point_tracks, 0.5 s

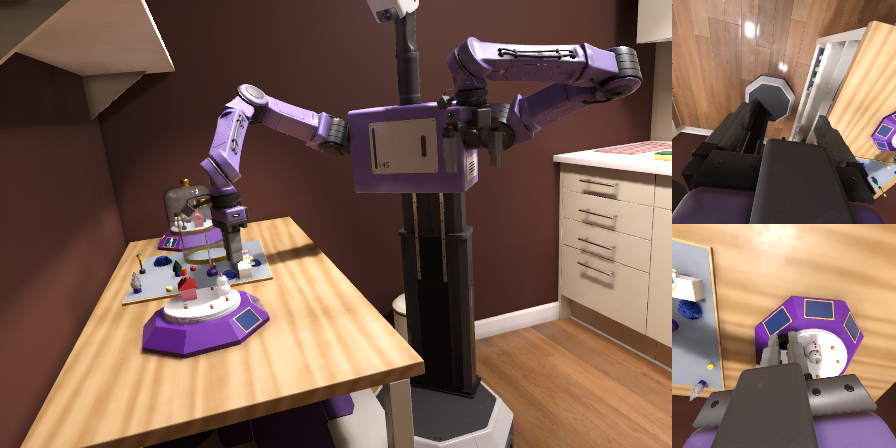R -244 77 1146, 10 96 25, 59 14 -80, 14. L 294 -129 1021, 10 96 24, -96 16 -25, 94. Base. Camera 459, -10 -96 -24
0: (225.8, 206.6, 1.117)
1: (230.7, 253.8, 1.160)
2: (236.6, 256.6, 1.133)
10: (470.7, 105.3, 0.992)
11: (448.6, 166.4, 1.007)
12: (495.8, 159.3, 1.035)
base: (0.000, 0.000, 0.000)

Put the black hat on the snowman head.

0: (209.1, 209.7, 1.047)
1: (216.6, 260.4, 1.084)
2: (219.4, 262.4, 1.067)
10: (470.8, 105.5, 0.991)
11: (448.7, 166.5, 1.007)
12: (495.9, 159.5, 1.035)
